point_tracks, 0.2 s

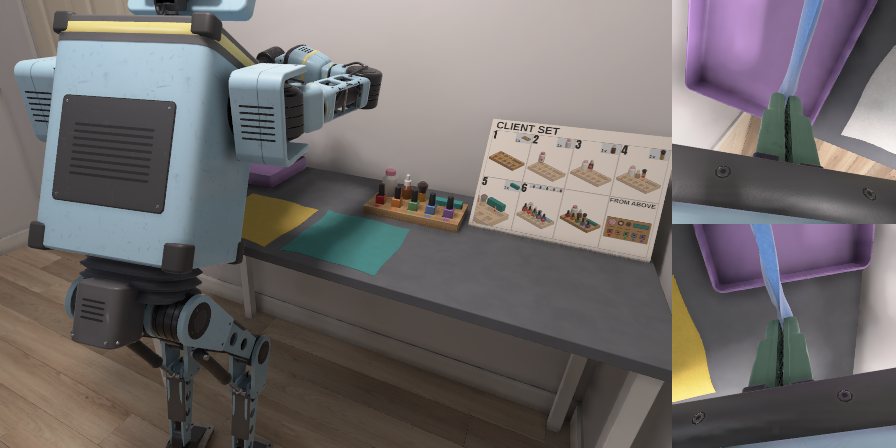R -177 -312 1330, 6 79 60, 34 -58 74, 2. L -378 -353 1401, 6 80 60, -35 58 -73, 2. Base. Camera 1314, 1 -89 -45
0: (275.2, 89.9, 1.258)
1: (278.9, 128.0, 1.322)
2: (282.0, 125.2, 1.338)
10: (215.8, 84.4, 1.329)
11: (222.4, 120.8, 1.393)
12: (226.0, 118.2, 1.409)
base: (0.000, 0.000, 0.000)

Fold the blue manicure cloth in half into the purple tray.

0: (275.2, 89.4, 1.285)
1: (280.4, 125.9, 1.355)
2: (283.2, 123.1, 1.369)
10: (218.1, 83.6, 1.360)
11: (225.8, 118.3, 1.431)
12: (228.9, 115.7, 1.445)
